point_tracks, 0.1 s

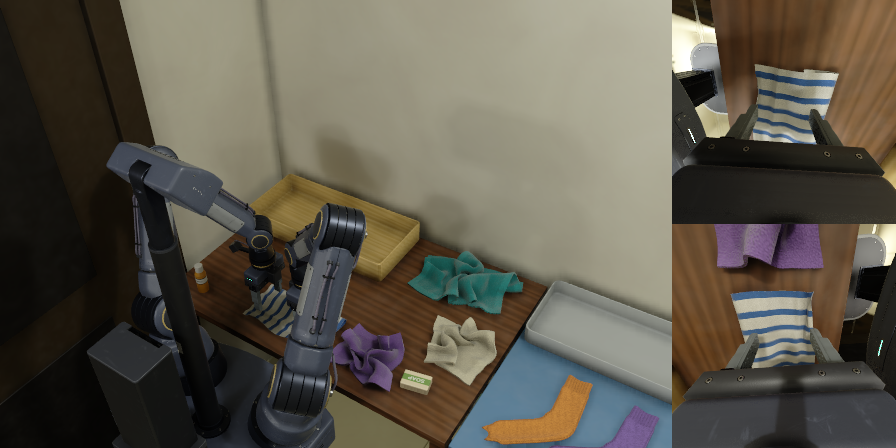R -68 240 1813, 6 78 62, -57 53 -62, 74. L -183 195 1880, 4 78 62, 57 -53 63, 74. Base. Camera 1376, -5 -78 -63
0: (305.0, 281.2, 1.738)
1: (319.4, 303.9, 1.842)
2: (297.9, 326.1, 1.784)
10: (262.5, 262.1, 1.805)
11: (278.0, 285.0, 1.909)
12: (256.2, 305.7, 1.850)
base: (0.000, 0.000, 0.000)

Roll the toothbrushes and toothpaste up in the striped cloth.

0: (307.2, 278.0, 1.745)
1: (321.4, 300.7, 1.849)
2: (300.1, 322.7, 1.790)
10: (265.8, 259.5, 1.809)
11: (281.2, 282.4, 1.913)
12: (259.5, 303.0, 1.855)
